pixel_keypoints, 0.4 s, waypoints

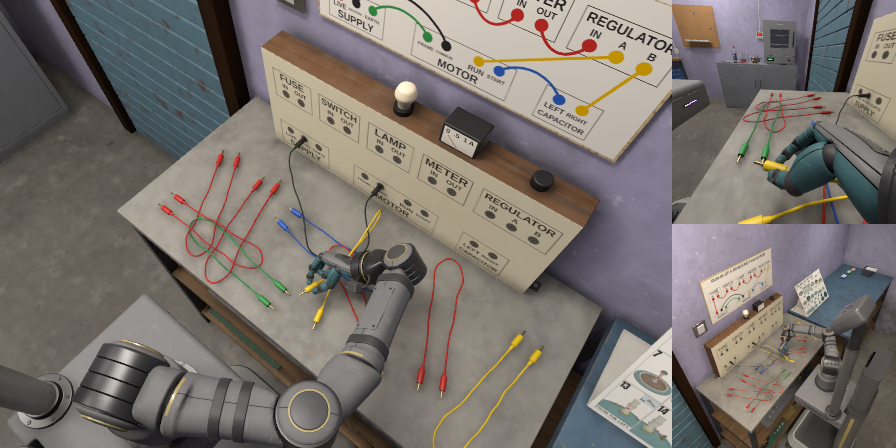R -46 126 942, -56 69 46, -52 -72 45, 3, tips 13 29 104, 14 50 104, 5 38 52. Base. Camera 1739, 0 -51 -86

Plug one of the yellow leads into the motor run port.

R535535465493571492493560490t500508498i501492498m500500500 B500500500
